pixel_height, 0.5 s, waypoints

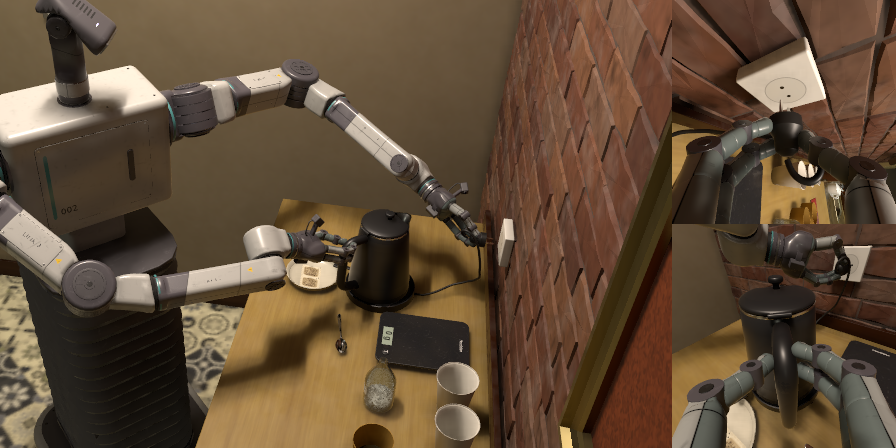R 82 1093 1386, 80 34 49, 52 0 -86, 16, tips 0 -17 144, 12 15 146, -12 18 146. L 391 1066 1407, 62 30 -72, -13 -87 -47, 19, tips 0 20 144, 12 -19 145, -12 -12 146. Camera 1286, 3 60 80, 100 -5 0

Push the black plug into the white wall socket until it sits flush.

R345245193500500500485t500527486i500478490m500471485 L480237221503500499485t500473487i500524489m500524488
